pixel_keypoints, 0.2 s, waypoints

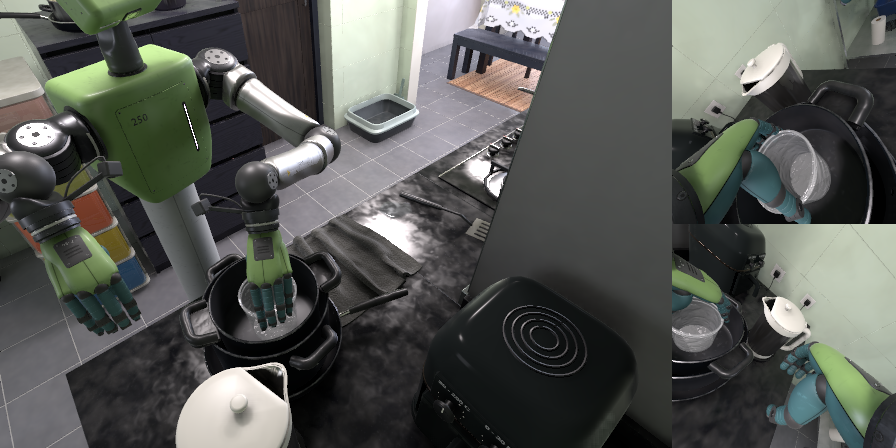R -339 123 618, 2 72 69, 68 50 -54, 56, tips 15 11 124, 21 83 126, 4 82 125, -12 83 122, -28 85 110. L -135 140 749, 2 73 69, -17 -67 72, 96, tips 15 20 120, 21 -107 124, 4 -102 126, -13 -100 121, -28 -98 105. Camera 1659, -3 -72 -69

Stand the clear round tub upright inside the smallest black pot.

R251538499t500500500i500500500m500500500r500500500l500500499 L419546502428574502430647502t500504497i500488492m500488495r500485496l500489493
